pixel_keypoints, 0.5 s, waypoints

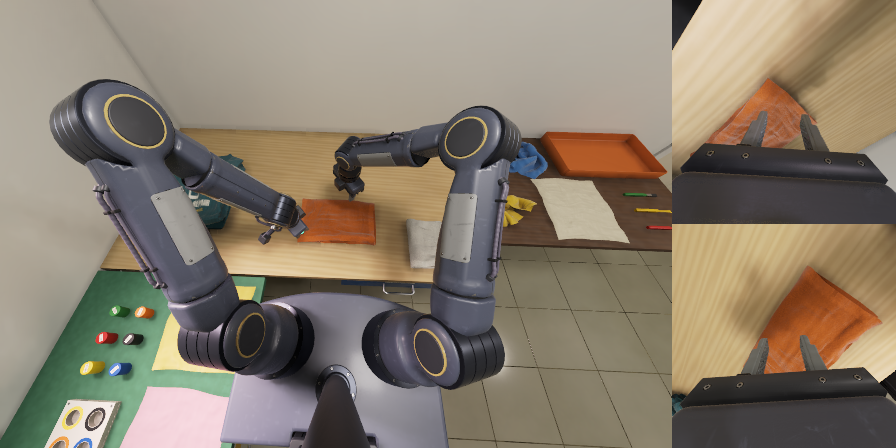R 40 -113 815, 0 33 94, 56 78 -27, 45. L -134 1 773, 2 16 99, -65 -75 13, 47. Base. Head 3 60. Camera 1544, 0 -49 -87

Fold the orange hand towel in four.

R481413547476442530491450538 L454490546454500535471508536 B500500500 E501500
